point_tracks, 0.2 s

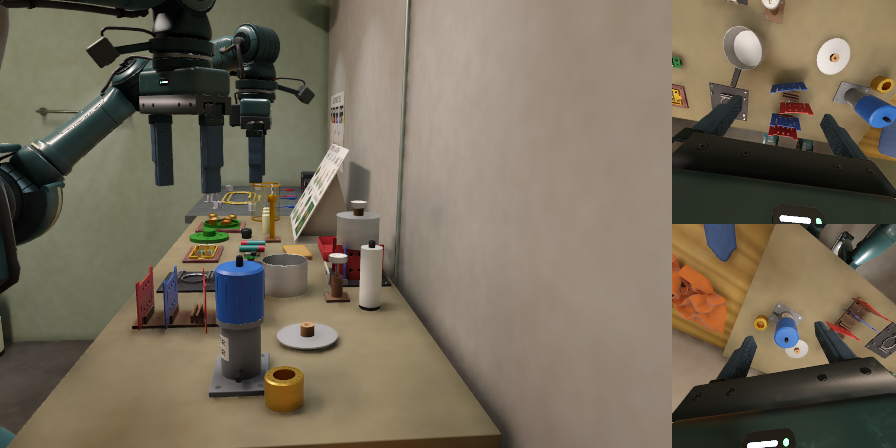R -173 -52 590, -2 98 19, -77 -14 62, 82. L -135 -90 877, -2 98 20, 10 20 -98, 110. Base. Camera 1181, 2 -98 -20
0: (182.0, 70.5, 0.567)
1: (212.8, 181.7, 0.558)
2: (161.2, 174.4, 0.622)
10: (255.9, 99.5, 0.853)
11: (254.5, 175.0, 0.813)
12: (258.4, 167.6, 0.940)
base: (0.000, 0.000, 0.000)

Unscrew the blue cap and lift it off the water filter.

0: (194.5, 85.9, 0.581)
1: (204.4, 196.1, 0.558)
2: (191.1, 185.2, 0.649)
10: (255.9, 99.6, 0.853)
11: (254.5, 175.1, 0.814)
12: (258.4, 167.6, 0.940)
